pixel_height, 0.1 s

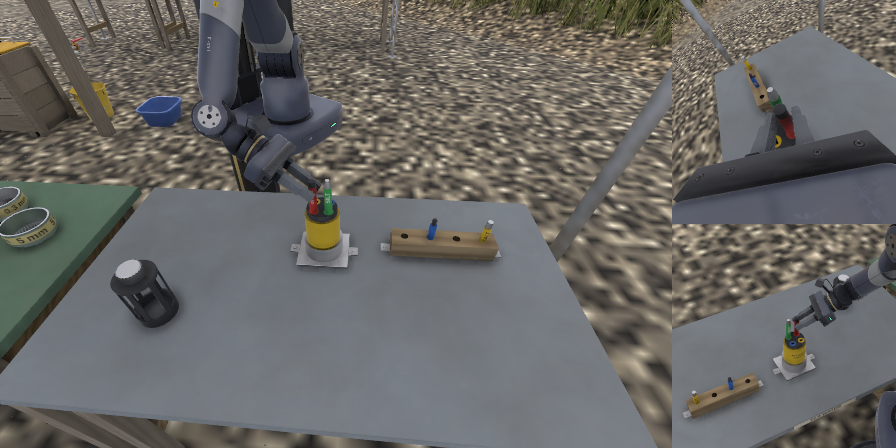R -54 387 507, 80 53 -29, -34 -1 -94, 25. Base. Camera 582, -1 69 73, 100 1 0

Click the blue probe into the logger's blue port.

R310189196500500500500 B500500500
